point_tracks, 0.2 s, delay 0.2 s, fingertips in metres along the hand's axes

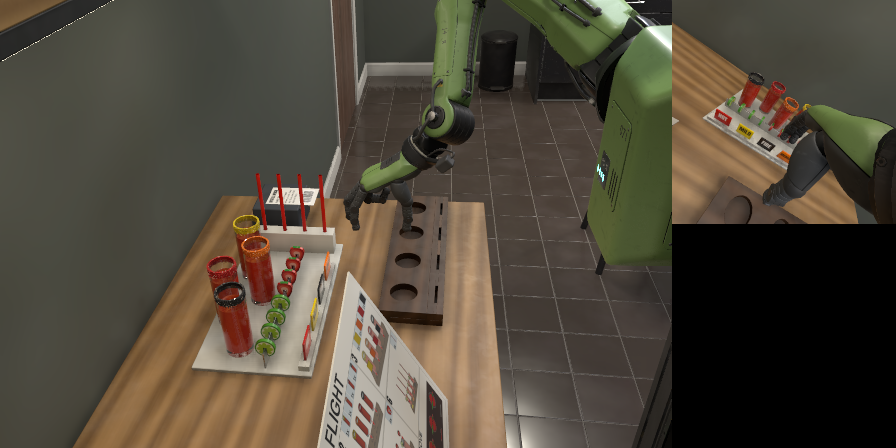R 80 -2 1106, 1 85 53, -99 -7 12, 77, tips 15 0 124, 24 90 126, 6 94 125, -10 40 66. Base. Camera 1644, -6 -84 -55
0: (381.6, 162.6, 1.042)
1: (406.2, 223.9, 1.100)
2: (352.7, 220.1, 1.112)
3 thumb: (0.015, 0.000, 0.124)
4 index: (0.024, 0.090, 0.126)
5 middle: (0.006, 0.094, 0.125)
6 ring: (-0.010, 0.040, 0.066)
base: (0.000, 0.000, 0.000)

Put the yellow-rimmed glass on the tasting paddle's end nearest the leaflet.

0: (388.1, 147.2, 1.079)
1: (395.0, 211.5, 1.134)
2: (353.2, 199.4, 1.146)
3 thumb: (0.015, 0.011, 0.124)
4 index: (0.024, 0.086, 0.126)
5 middle: (0.006, 0.087, 0.125)
6 ring: (-0.010, 0.040, 0.065)
